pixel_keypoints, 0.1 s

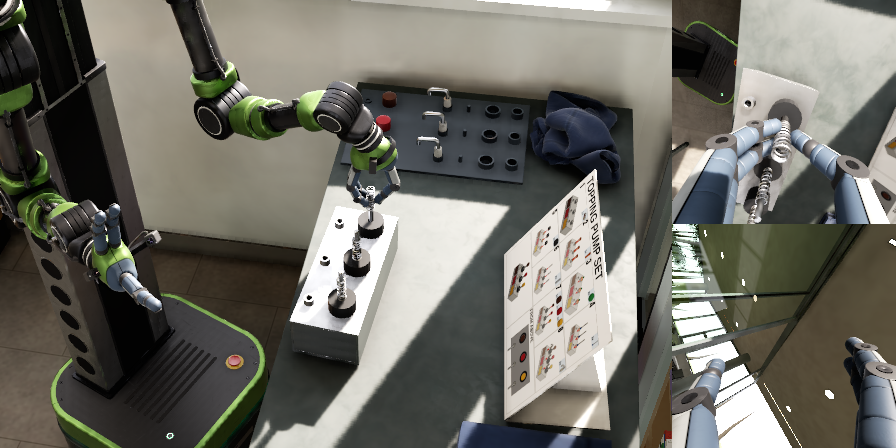R -295 51 1390, 42 -9 -91, -44 -89 -12, 126, tips 0 -75 146, 12 74 147, -12 74 147. L 71 -54 1948, -1 70 72, 100 7 -5, 8, tips 0 14 145, 12 -11 146, -12 -11 146. Base. Camera 1551, -3 -70 -71

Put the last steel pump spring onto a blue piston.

R278558500t500500500i500500500m500500500 L537409511539475511529474511t500493498i500507497m500503499 B500500500
